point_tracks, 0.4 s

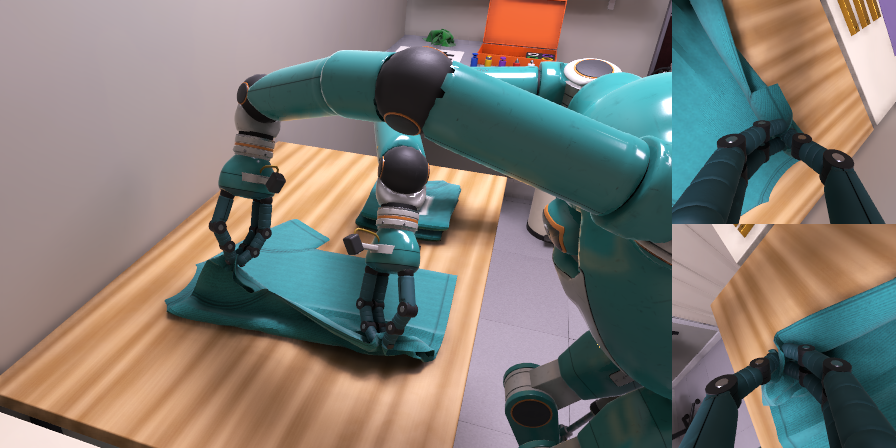R 66 154 786, -13 98 -12, -58 2 81, 1, tips 0 -12 146, 12 5 147, -12 6 147. L -151 44 850, -18 98 6, -77 -10 -63, 0, tips 0 6 146, 12 -5 147, -12 -6 147. Base. Camera 572, 2 -86 -50
0: (393.0, 248.2, 0.800)
1: (387.5, 334.3, 0.778)
2: (377.8, 332.2, 0.794)
3: (0.000, -0.012, 0.146)
4: (0.012, 0.005, 0.147)
5: (-0.012, 0.006, 0.147)
10: (248.3, 173.9, 0.843)
11: (228.8, 251.9, 0.843)
12: (240.5, 252.8, 0.856)
13: (0.000, 0.006, 0.146)
14: (0.012, -0.005, 0.147)
15: (-0.012, -0.006, 0.147)
base: (0.000, 0.000, 0.000)

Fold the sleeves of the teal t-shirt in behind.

0: (388.0, 256.3, 0.758)
1: (381.9, 345.1, 0.761)
2: (371.4, 340.6, 0.776)
3: (0.000, 0.004, 0.139)
4: (0.012, -0.007, 0.142)
5: (-0.012, -0.005, 0.142)
10: (229.9, 169.1, 0.786)
11: (213.0, 252.4, 0.798)
12: (225.7, 252.3, 0.811)
13: (0.000, -0.025, 0.126)
14: (0.012, 0.019, 0.134)
15: (-0.012, 0.019, 0.134)
